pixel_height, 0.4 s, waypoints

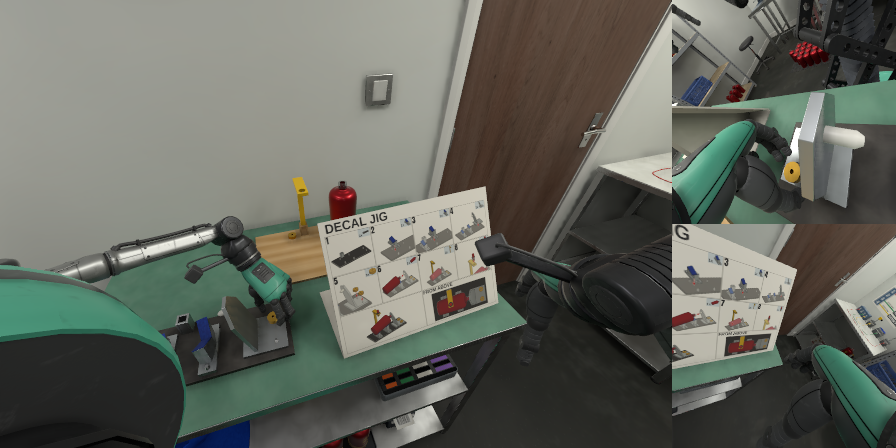R 264 347 226, 0 100 0, 50 0 87, 96, tips 15 -12 123, 21 106 124, 4 106 125, -13 107 122, -28 104 102. L -161 537 378, 0 100 1, -85 0 52, 43, tips 17 -14 125, 24 -72 125, 7 -72 125, -10 -40 66, -22 -39 59. Base. Head 30 34. Camera 584, -2 60 80, 100 3 0

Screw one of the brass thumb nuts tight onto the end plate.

R521318236500500500500t500500500 L271315037499500500510t499513499i500504500m500501500r500500500l500501499 B500501500
